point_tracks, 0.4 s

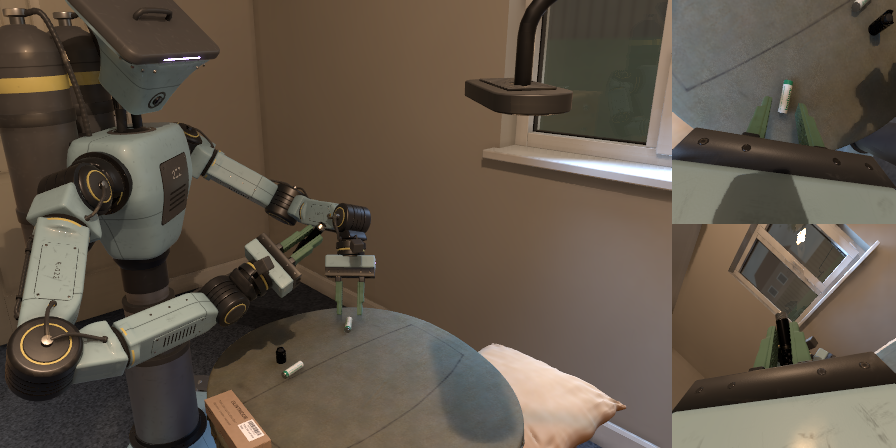R -47 24 1065, 74 -55 39, 66 69 -29, 17. L 30 192 1230, -3 98 -20, -99 -1 11, 34. Camera 610, -3 -95 -32
0: (261.9, 271.3, 1.018)
1: (304.6, 228.8, 1.071)
2: (317.1, 242.2, 1.060)
10: (349.7, 255.7, 1.254)
11: (336.6, 308.4, 1.233)
12: (360.6, 309.0, 1.227)

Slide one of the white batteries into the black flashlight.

0: (261.9, 271.2, 1.018)
1: (307.5, 231.8, 1.068)
2: (314.2, 239.1, 1.062)
10: (349.0, 263.3, 1.254)
11: (335.9, 316.2, 1.233)
12: (359.9, 316.7, 1.227)
